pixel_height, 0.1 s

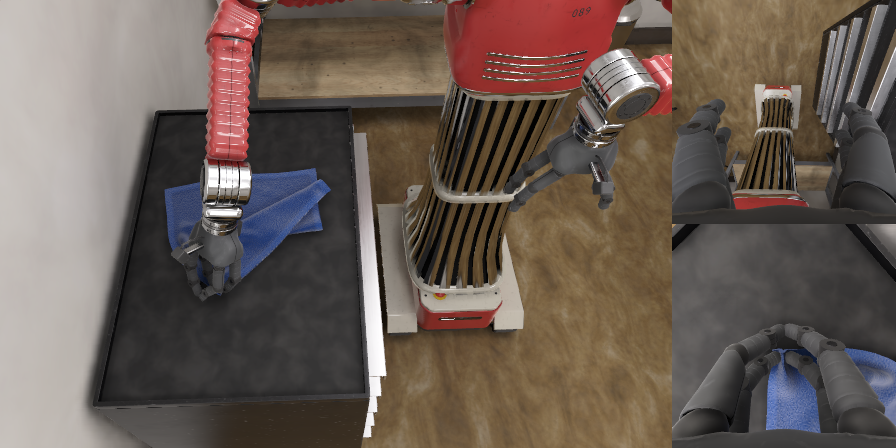R -236 882 441, -25 91 -32, -78 0 63, 0, tips 18 -5 148, 18 7 149, -18 8 148, -18 -11 148. L 365 717 526, 0 100 0, -100 0 -3, 126, tips 18 74 147, 18 -74 147, -18 -74 147, -18 74 147. Camera 908, 0 84 55, 100 0 0

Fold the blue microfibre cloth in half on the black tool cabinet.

R207277044501508499500t500533477i500454463m500459468r500543468 L556194191
